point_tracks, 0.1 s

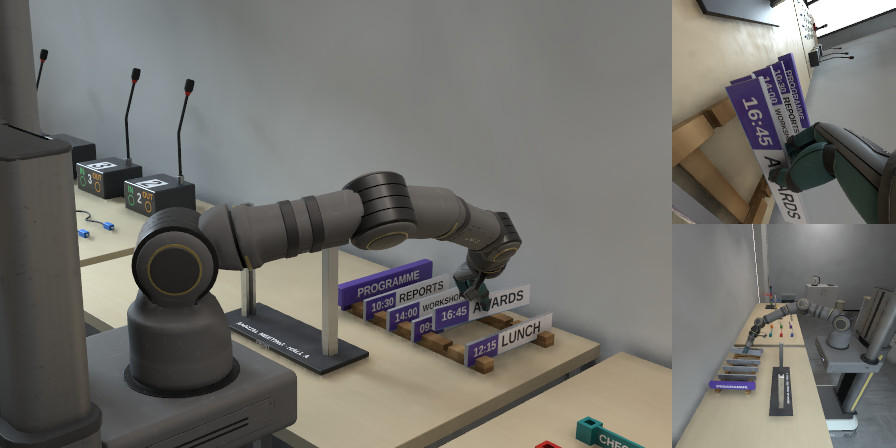R 253 139 1651, 39 75 54, -56 -27 79, 3, tips 13 31 105, 20 47 105, 5 47 105. Base. Camera 698, 1 -95 -30
0: (458.3, 252.3, 1.587)
1: (485.0, 305.2, 1.642)
2: (475.9, 300.7, 1.660)
3: (0.013, 0.031, 0.105)
4: (0.020, 0.047, 0.105)
5: (0.005, 0.047, 0.105)
base: (0.000, 0.000, 0.000)

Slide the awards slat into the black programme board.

0: (456.3, 233.2, 1.582)
1: (484.4, 287.8, 1.633)
2: (477.6, 283.9, 1.650)
3: (0.014, 0.045, 0.100)
4: (0.019, 0.041, 0.103)
5: (0.005, 0.041, 0.102)
